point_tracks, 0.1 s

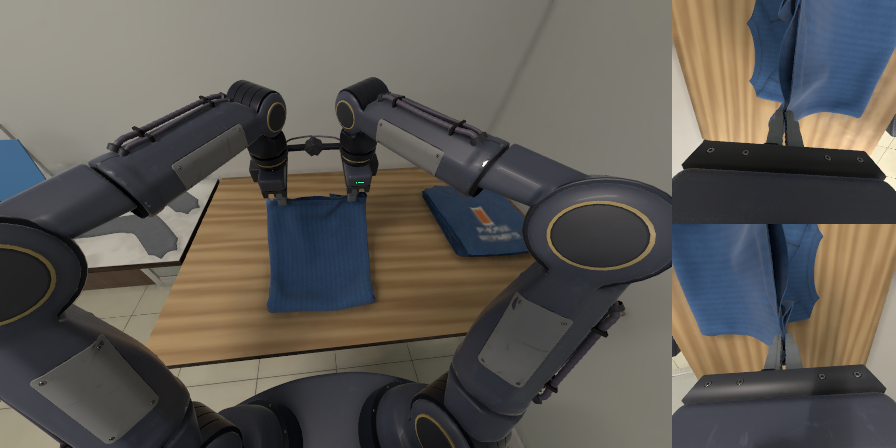R 38 -72 550, -2 52 85, -10 -85 52, 4. L -128 -61 538, -3 52 85, 10 85 -52, 3. Base. Head -6 45. Camera 555, 0 -70 -71
0: (355.3, 155.6, 0.448)
1: (351.2, 197.7, 0.544)
2: (349.8, 189.9, 0.556)
10: (270.7, 159.6, 0.435)
11: (281.5, 201.6, 0.532)
12: (281.7, 193.9, 0.544)
base: (0.000, 0.000, 0.000)
head: (-0.106, 0.787)

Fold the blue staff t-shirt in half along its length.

0: (353.6, 154.5, 0.473)
1: (350.0, 196.2, 0.565)
2: (348.9, 190.0, 0.577)
10: (272.9, 158.4, 0.461)
11: (282.9, 199.9, 0.555)
12: (283.2, 193.8, 0.566)
head: (-0.104, 0.786)
